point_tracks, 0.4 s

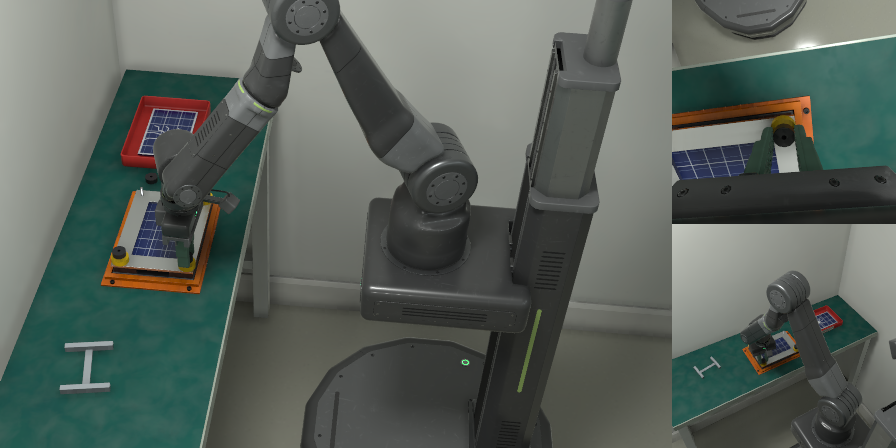R -269 55 1872, -4 73 68, -13 67 -73, 23. Base. Camera 1376, 4 -74 -68
0: (181.0, 203.6, 1.791)
1: (187.7, 245.3, 1.888)
2: (182.1, 261.9, 1.856)
base: (0.000, 0.000, 0.000)

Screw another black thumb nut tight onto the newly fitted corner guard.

0: (180.7, 203.5, 1.791)
1: (192.2, 248.0, 1.883)
2: (177.6, 258.8, 1.861)
